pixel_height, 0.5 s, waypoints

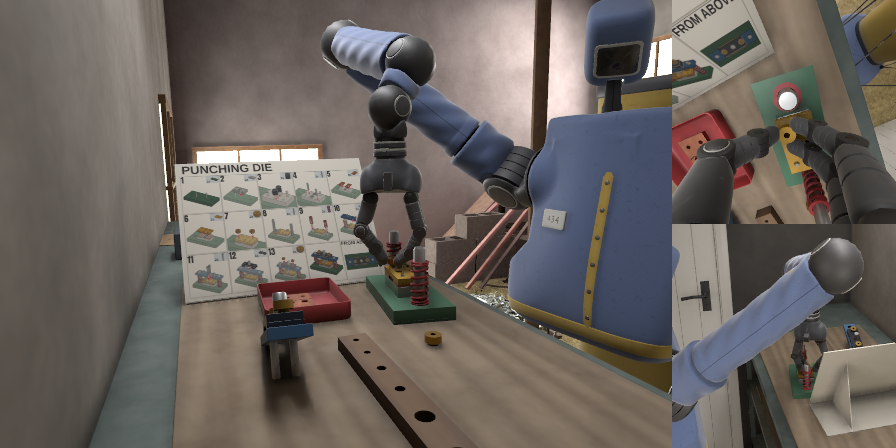R 96 189 833, 0 100 -1, 98 0 -21, 9, tips 0 -16 176, 15 16 177, -15 15 177. Camera 281, 0 15 99, 100 3 0

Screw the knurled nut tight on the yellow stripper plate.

R392253092500592500491t500503499i500498499m500498499
